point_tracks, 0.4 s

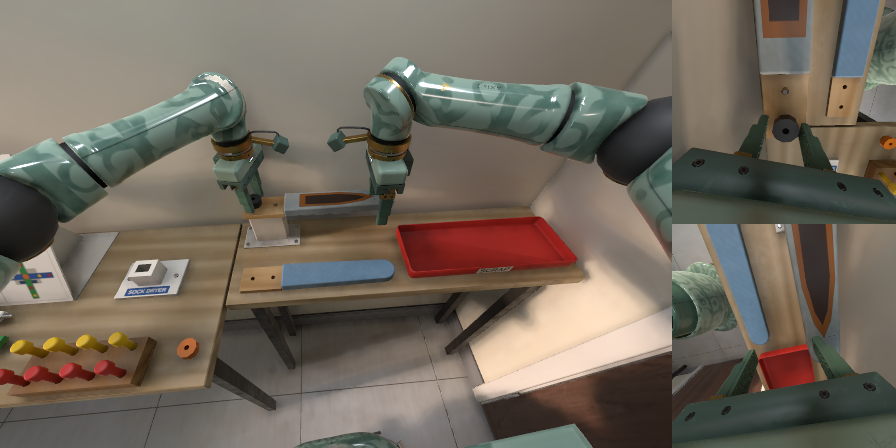R 85 -41 509, 0 67 75, -8 -74 66, 76. L -183 -54 556, 1 66 75, -16 74 -65, 43. Base. Camera 1291, 0 -66 -75
0: (385.5, 150.6, 0.419)
1: (381.5, 220.1, 0.477)
2: (372.5, 187.3, 0.540)
10: (235.8, 151.1, 0.466)
11: (247.0, 208.4, 0.536)
12: (257.7, 189.2, 0.576)
base: (0.000, 0.000, 0.000)

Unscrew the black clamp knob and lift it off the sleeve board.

0: (385.5, 150.5, 0.419)
1: (381.4, 220.0, 0.477)
2: (372.5, 187.3, 0.540)
10: (235.8, 151.5, 0.465)
11: (249.8, 206.0, 0.541)
12: (255.3, 191.8, 0.571)
